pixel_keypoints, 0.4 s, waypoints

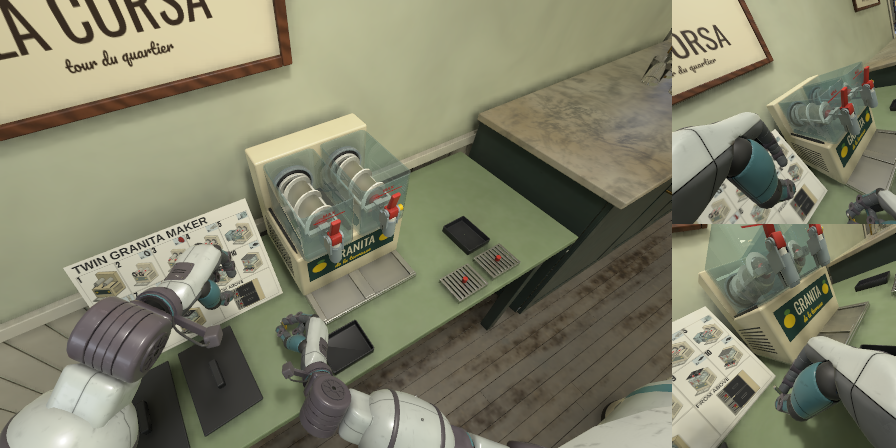R -131 263 853, -73 1 68, 53 -63 57, 0, tips 21 49 153, 25 72 155, 9 54 86. L -212 116 654, 13 38 91, 2 92 -39, 12, tips 21 -36 153, 23 -81 155, 9 -54 93. Base. Camera 869, -2 -66 -75

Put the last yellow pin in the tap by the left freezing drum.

R500672428468648451472637445t501504499i500496499m500500499 L360563500391597501392577498t500500500i500501500m500501500 B500500500
